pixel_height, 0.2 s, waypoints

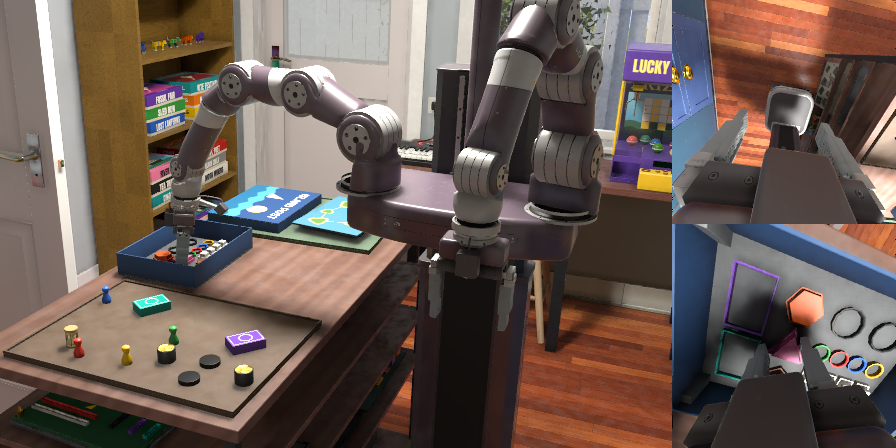R -361 712 1721, -10 100 -1, -14 0 99, 44. L 211 524 1053, 0 100 0, -92 0 39, 94. Base. Camera 738, 1 34 94, 100 -2 0

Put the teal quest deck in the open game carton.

R181252032500500501501 L468313213500500500500 B500500500
